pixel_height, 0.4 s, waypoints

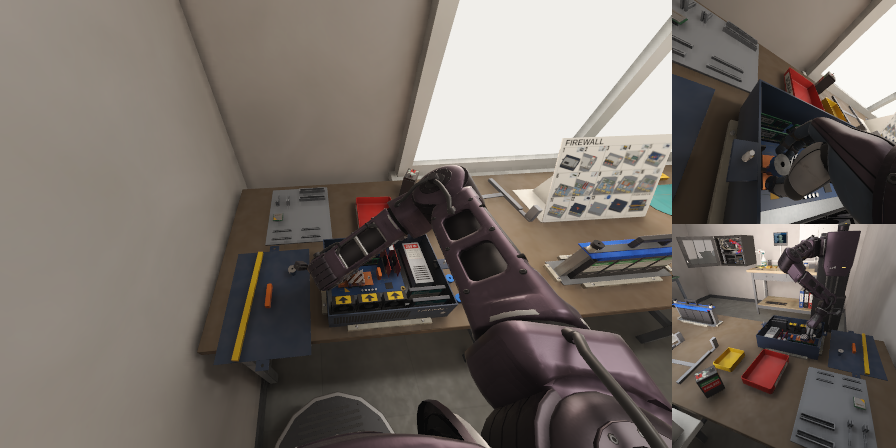R 12 596 337, -1 100 0, 47 1 88, 28, tips 13 19 105, 20 60 105, 5 60 106, -8 34 54, -18 33 48. Base. Head -12 48. Camera 656, 0 74 67, 100 0 0

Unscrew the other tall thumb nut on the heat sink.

R340274061501546498499t500500500i500500500m500499500r500500502l500500501 B500500500
